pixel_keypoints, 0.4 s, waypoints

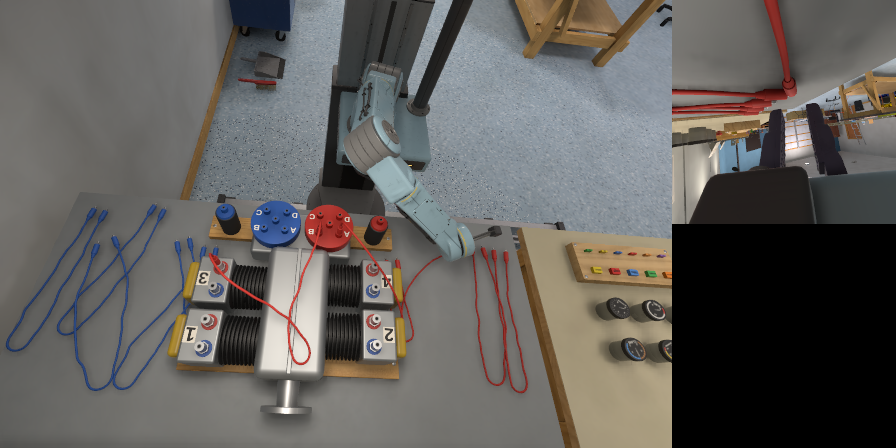R 393 64 961, 51 10 85, -47 -80 37, 21. Base. Camera 883, 10 -46 -88

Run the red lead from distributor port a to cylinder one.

R619533520633539513625523513 B500500500
